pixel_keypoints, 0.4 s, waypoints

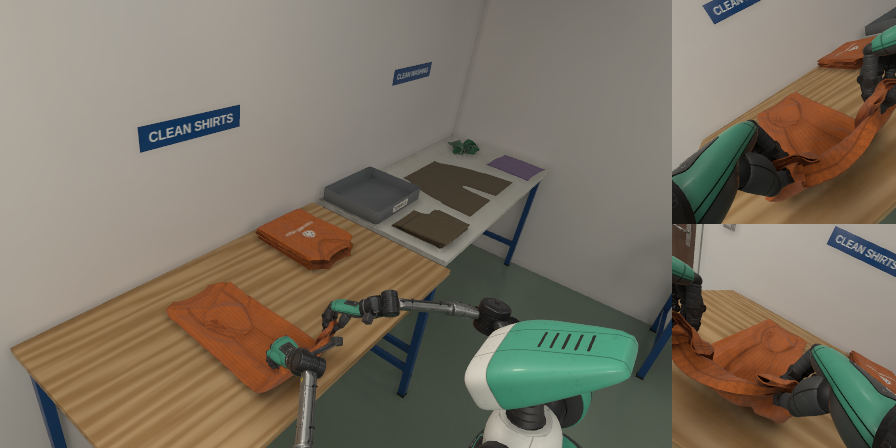R -26 321 1459, -48 78 39, -77 -59 23, 0, tips 14 37 126, 21 52 126, 5 51 126, -13 47 122, -28 49 110. L -135 380 1335, -11 64 76, 60 65 -46, 1, tips 15 -35 125, 20 -51 126, 3 -51 126, -13 -48 121, -28 -49 109. Base. Camera 1964, 11 -85 -51

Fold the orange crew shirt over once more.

R506608503492656500485648502t505538482i498480491m500491495r500501500l500500500 L448667503450701503448696501t504465484i499519492m502509495r500501500l500499500
